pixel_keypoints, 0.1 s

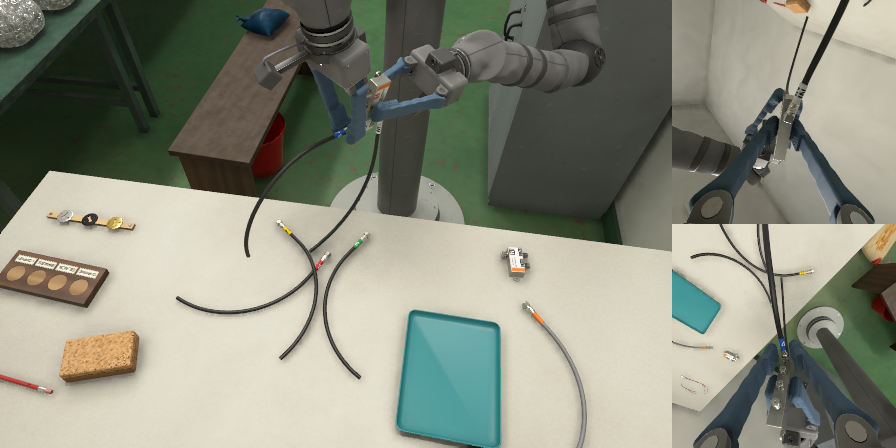R 18 -146 738, 16 52 84, -65 -59 49, 18. L 56 -180 731, -76 44 -48, 61 73 -30, 16. Camera 753, -4 -62 -78

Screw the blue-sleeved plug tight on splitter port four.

L591287498543330502536314491
